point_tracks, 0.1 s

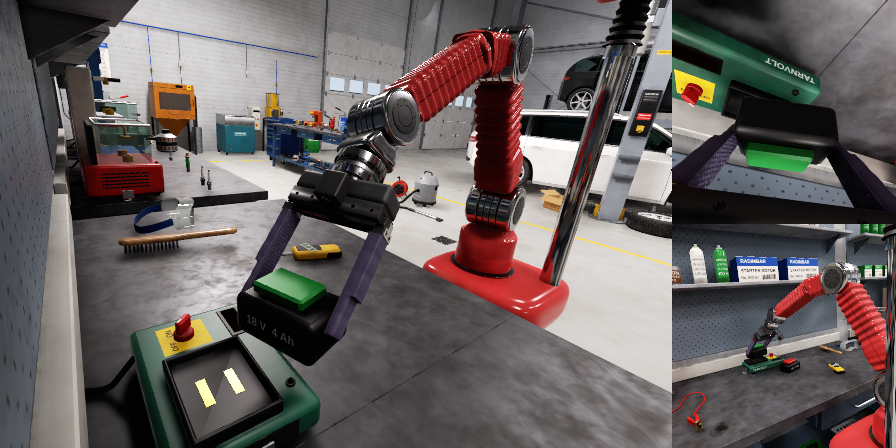R -50 92 381, -42 85 -31, 83 22 -51, 110. Camera 358, 7 -94 -32
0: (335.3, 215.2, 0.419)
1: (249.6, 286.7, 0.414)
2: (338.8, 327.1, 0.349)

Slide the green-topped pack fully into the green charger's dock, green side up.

0: (322.8, 217.3, 0.405)
1: (238.6, 289.5, 0.405)
2: (306.1, 330.1, 0.339)
